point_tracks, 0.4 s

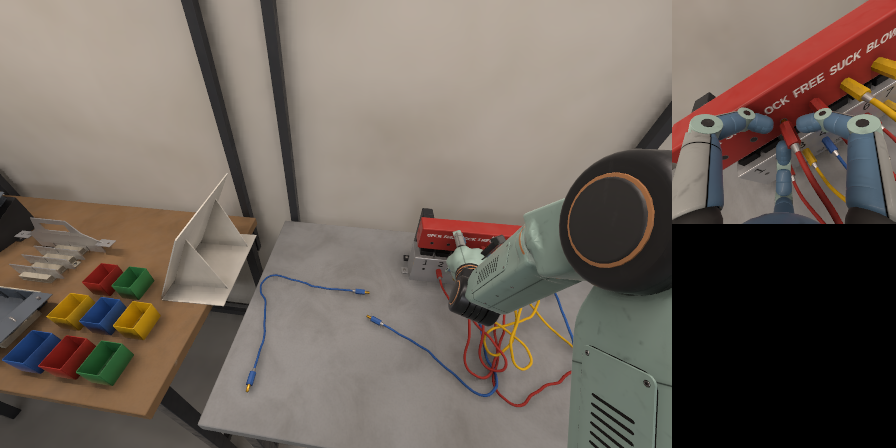R 347 66 733, 35 -31 88, 44 89 14, 29, tips 0 -22 131, 20 12 132, -20 11 132. Base. Camera 1565, 0 -75 -66
0: (467.9, 267.7, 0.627)
1: (460.9, 239.5, 0.730)
2: (467.7, 255.4, 0.736)
3: (0.000, -0.022, 0.131)
4: (0.020, 0.012, 0.132)
5: (-0.020, 0.011, 0.132)
base: (0.000, 0.000, 0.000)

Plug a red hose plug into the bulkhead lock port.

0: (469.3, 278.8, 0.618)
1: (463.0, 250.7, 0.722)
2: (468.2, 263.0, 0.727)
3: (0.000, -0.016, 0.133)
4: (0.014, 0.008, 0.132)
5: (-0.013, 0.008, 0.132)
